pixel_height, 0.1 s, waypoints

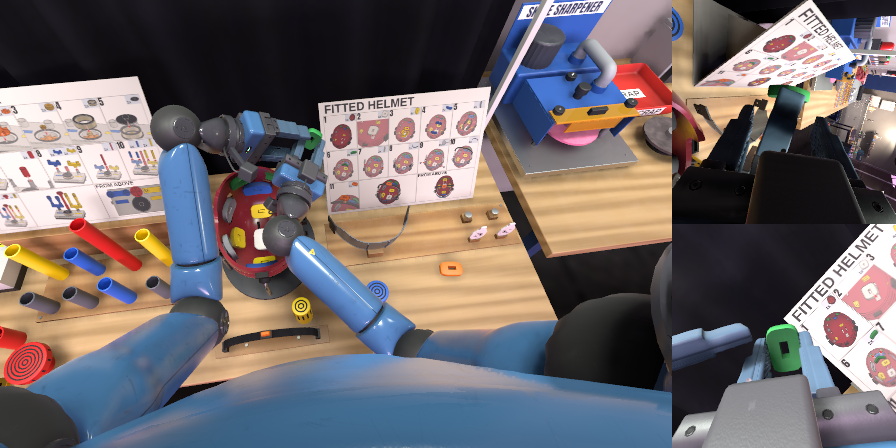R -53 532 490, 19 -3 98, 82 56 -14, 33. L -85 511 467, 75 55 37, 57 -82 5, 62. Base. Head -8 61. Camera 805, 0 88 48, 100 0 0

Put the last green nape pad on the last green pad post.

R310142272499500499467 L306143280500500501500 B500500500 E505499
